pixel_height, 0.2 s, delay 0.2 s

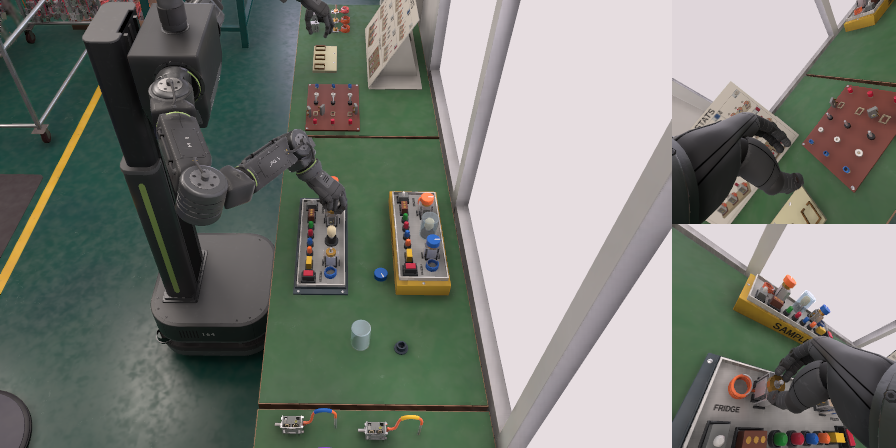R -4 1027 1007, 1 100 0, 91 -1 -41, 19, tips 12 23 105, 20 55 105, 5 55 106, -8 34 52, -18 34 47. L -49 899 1656, 0 100 0, -96 0 26, 36, tips 13 -15 105, 20 -64 106, 6 -64 105, -9 -34 55, -18 -33 50. Base. Camera 1090, 0 74 68, 100 -1 0

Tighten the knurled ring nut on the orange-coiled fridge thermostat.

R331206062500499500501t500499500i500501500m500501500r500500500l500500500 L318031191500500500501t499501500r500500500l500500500 B500500500
